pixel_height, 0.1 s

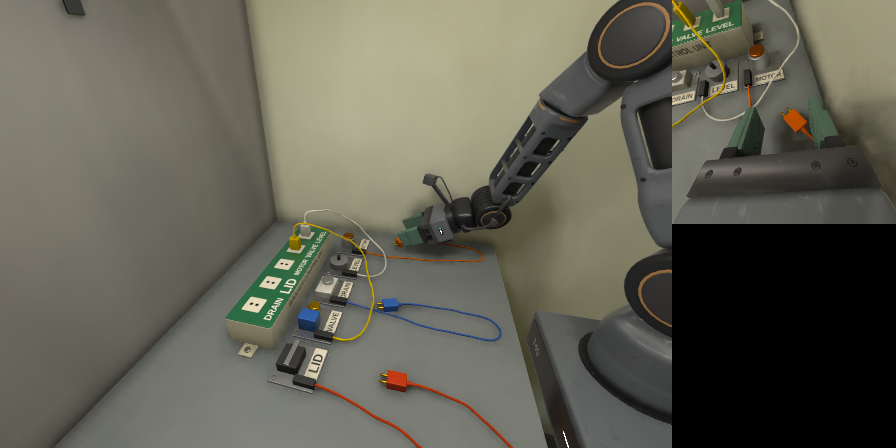R 160 378 639, -82 47 32, 36 0 93, 56. Base. Camera 424, -2 48 88, 100 4 0

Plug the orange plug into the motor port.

R406231046 B500500500
